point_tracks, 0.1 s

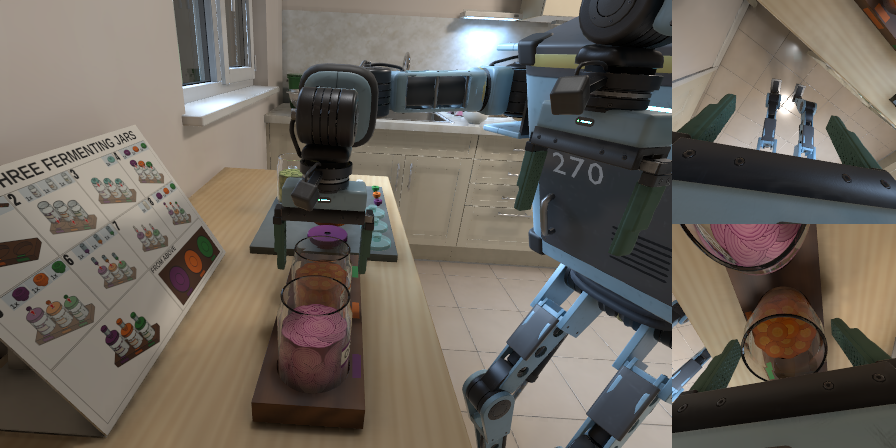R -21 56 544, -5 91 41, -100 -6 0, 108. L 259 -6 411, -5 91 41, -37 -40 84, 110. Base. Camera 396, 5 -91 -41
0: (324.4, 183.5, 0.495)
1: (364.1, 263.3, 0.544)
2: (277.9, 258.2, 0.544)
10: (605.0, 106.4, 0.361)
11: (520.6, 198.0, 0.465)
12: (627.1, 244.1, 0.356)
base: (0.000, 0.000, 0.000)

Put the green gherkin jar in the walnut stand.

0: (325.5, 159.9, 0.483)
1: (366.0, 243.6, 0.533)
2: (278.0, 238.5, 0.533)
10: (605.1, 106.7, 0.361)
11: (520.7, 198.2, 0.465)
12: (627.2, 244.4, 0.356)
